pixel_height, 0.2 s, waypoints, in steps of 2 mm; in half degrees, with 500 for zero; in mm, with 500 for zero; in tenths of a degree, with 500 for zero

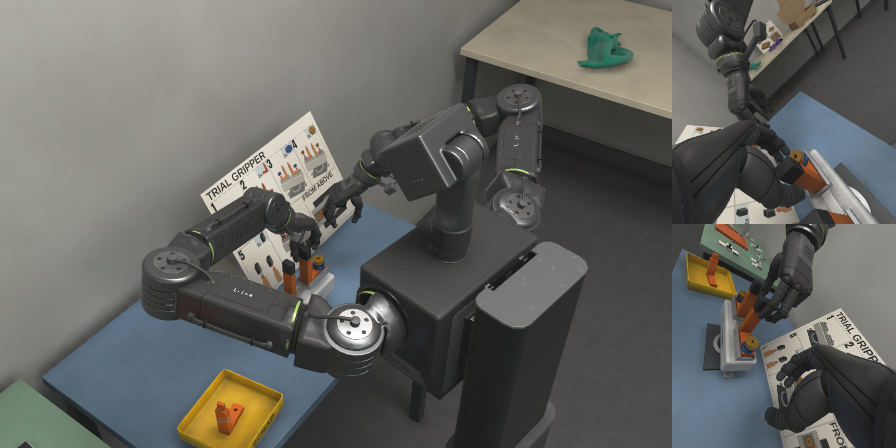R 12 1089 1288, 0 100 0, -99 0 -16, 34, tips 12 16 104, 20 62 106, 5 63 106, -8 33 55, -18 32 50. L -75 1075 1170, 1 100 -3, -62 -1 -79, 39, tips 13 -14 105, 19 -66 105, 5 -65 105, -8 -34 55, -18 -33 50. Base. Camera 2035, 0 65 76, 100 1 0

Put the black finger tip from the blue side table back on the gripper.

R343219473500500500501t499499500i500500500m500500500r500500500l500500499 L304250480500500500501t500501500i501500500m501499500r500500500l500500500 B500500500
